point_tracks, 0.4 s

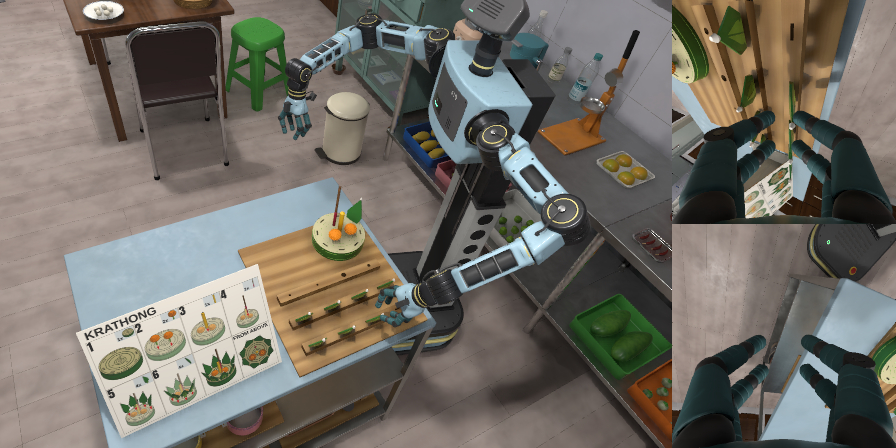R -147 -324 1756, -12 77 62, 73 49 -47, 36, tips 19 -26 131, 19 26 131, -19 26 131, -19 -26 131. L 137 229 1343, -54 36 76, 35 92 -19, 18, tips 19 17 131, 19 -17 131, -19 -17 131, -19 17 131. Base. Camera 2076, 11 -65 -75
0: (295.5, 99.0, 1.681)
1: (287.5, 127.5, 1.769)
2: (298.6, 134.0, 1.743)
3: (0.019, -0.026, 0.131)
4: (0.019, 0.026, 0.131)
5: (-0.019, 0.026, 0.131)
6: (-0.019, -0.026, 0.131)
10: (415.4, 296.9, 1.251)
11: (388.5, 314.9, 1.339)
12: (383.3, 301.5, 1.346)
13: (0.019, 0.017, 0.131)
14: (0.019, -0.017, 0.131)
15: (-0.019, -0.017, 0.131)
16: (-0.019, 0.017, 0.131)
base: (0.000, 0.000, 0.000)

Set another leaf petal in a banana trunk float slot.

0: (295.5, 99.0, 1.681)
1: (287.5, 127.4, 1.769)
2: (298.6, 133.9, 1.743)
5: (-0.019, 0.025, 0.131)
6: (-0.019, -0.025, 0.131)
10: (415.8, 303.1, 1.256)
11: (389.0, 320.4, 1.344)
12: (383.5, 307.2, 1.350)
